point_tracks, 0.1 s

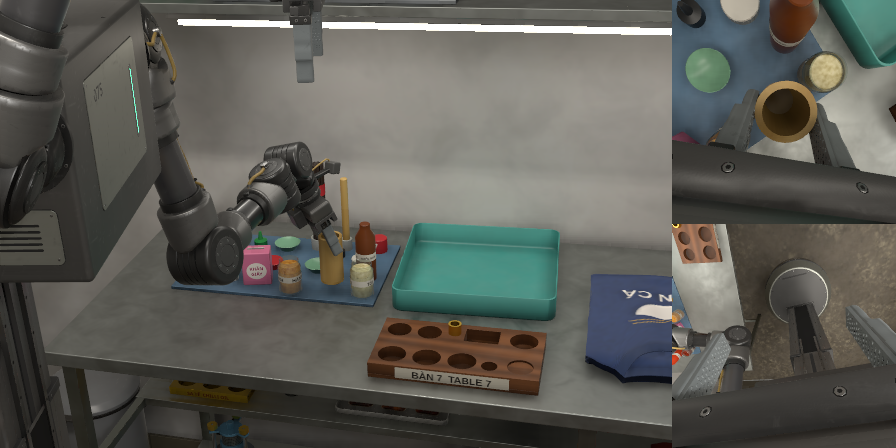R -33 -210 1274, 5 91 42, -8 42 -90, 110. L -13 39 2011, 37 75 55, 47 35 -81, 47. Base. Camera 1004, -5 -90 -42
0: (303.7, -37.4, 1.224)
1: (314.3, 44.7, 1.333)
2: (303.9, 72.9, 1.216)
10: (305.2, 196.9, 1.945)
11: (336.3, 248.6, 1.984)
12: (320.8, 236.3, 2.038)
base: (0.000, 0.000, 0.000)

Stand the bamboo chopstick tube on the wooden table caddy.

0: (303.2, -37.5, 1.224)
1: (313.9, 44.6, 1.333)
2: (303.5, 72.8, 1.216)
10: (304.0, 179.0, 1.929)
11: (335.1, 231.2, 1.969)
12: (320.1, 219.8, 2.021)
